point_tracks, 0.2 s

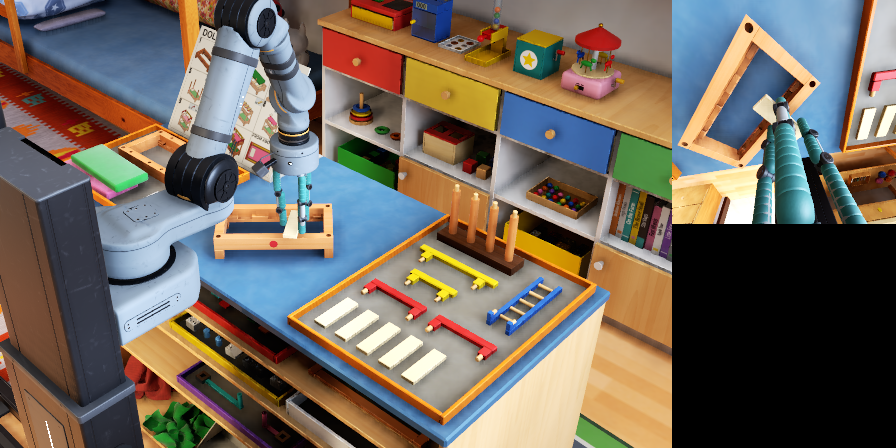R -85 -8 1848, 0 84 55, 99 7 -11, 43. Base. Camera 1106, 1 -83 -55
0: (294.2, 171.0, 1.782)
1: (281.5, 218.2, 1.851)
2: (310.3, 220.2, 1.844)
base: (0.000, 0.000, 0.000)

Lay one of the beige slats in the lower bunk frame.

0: (271.9, 165.2, 1.802)
1: (261.7, 212.6, 1.869)
2: (286.1, 213.5, 1.866)
